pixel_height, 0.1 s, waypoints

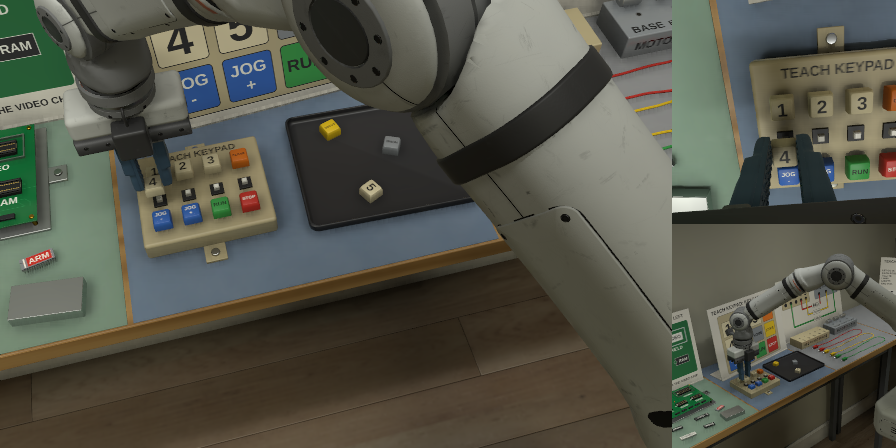R -210 619 501, 0 100 0, 97 0 25, 19. Camera 685, -1 82 57, 100 2 0

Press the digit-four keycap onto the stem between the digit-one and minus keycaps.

R153178058500501500481
